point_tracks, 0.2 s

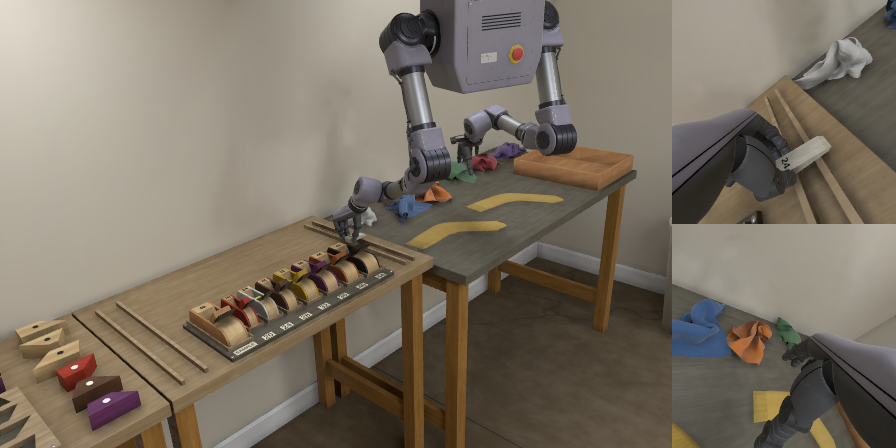R 475 -212 2180, 15 86 49, -9 -48 87, 96, tips 15 -12 123, 26 105 124, 5 106 125, -16 106 122, -40 102 103. L 49 44 2009, 7 92 38, 69 23 -69, 17, tips 14 -32 124, 22 -64 125, 5 -63 125, -12 -42 56, -28 -40 51. Base. Camera 1698, -6 -92 -39
0: (463.9, 134.0, 2.121)
1: (469.9, 171.2, 2.129)
2: (461.0, 158.5, 2.230)
3: (0.015, -0.012, 0.123)
4: (0.026, 0.105, 0.124)
5: (0.005, 0.106, 0.125)
6: (-0.016, 0.106, 0.122)
7: (-0.040, 0.102, 0.103)
10: (347.4, 202.8, 1.963)
11: (353.6, 237.5, 1.996)
12: (345.8, 234.8, 2.022)
13: (0.014, -0.032, 0.124)
14: (0.022, -0.064, 0.125)
15: (0.005, -0.063, 0.125)
16: (-0.012, -0.042, 0.056)
17: (-0.028, -0.040, 0.051)
base: (0.000, 0.000, 0.000)

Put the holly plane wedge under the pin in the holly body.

0: (463.9, 134.0, 2.121)
1: (469.9, 171.2, 2.129)
2: (461.1, 158.5, 2.230)
10: (347.4, 202.8, 1.963)
11: (352.0, 237.0, 2.001)
12: (347.4, 235.4, 2.016)
13: (0.022, -0.079, 0.094)
14: (0.020, -0.038, 0.113)
15: (0.005, -0.036, 0.110)
17: (-0.027, -0.040, 0.051)
